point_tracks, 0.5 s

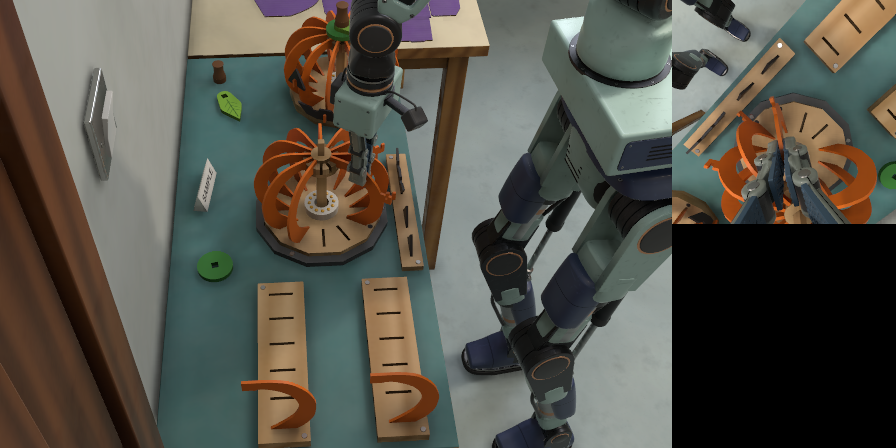R 37 -81 1260, -5 61 79, -45 69 -57, 3. Base. Camera 1848, 1 -65 -76
0: (365.3, 112.6, 1.165)
1: (362.6, 164.5, 1.266)
2: (355.9, 174.5, 1.253)
base: (0.000, 0.000, 0.000)

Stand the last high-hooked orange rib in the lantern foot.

0: (365.1, 113.3, 1.167)
1: (364.0, 163.4, 1.271)
2: (354.5, 177.7, 1.252)
